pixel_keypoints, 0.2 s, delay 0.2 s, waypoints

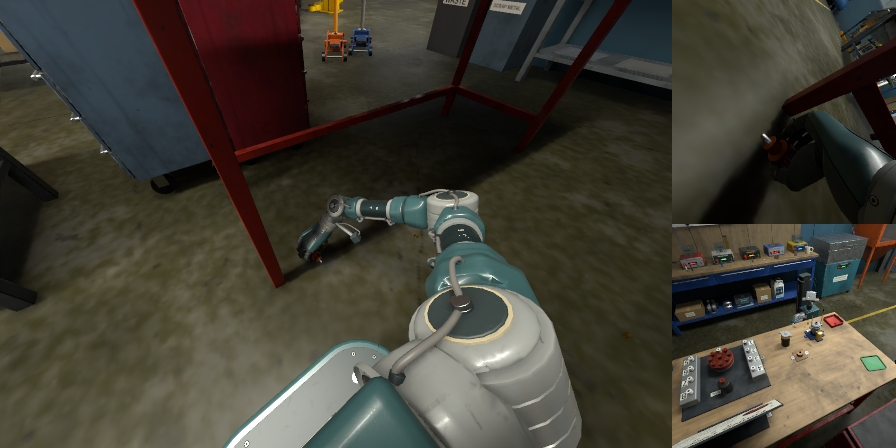R -79 107 818, -12 51 85, -79 47 -40, 37, tips 15 21 124, 22 73 125, 4 74 125, -12 72 122, -28 71 109. Base. Head -38 50. Camera 753, 0 -64 -77

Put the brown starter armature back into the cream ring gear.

R478510458481529460472538467t500533488i499482495m501490497r500495499l500500500 B501500500 E501500
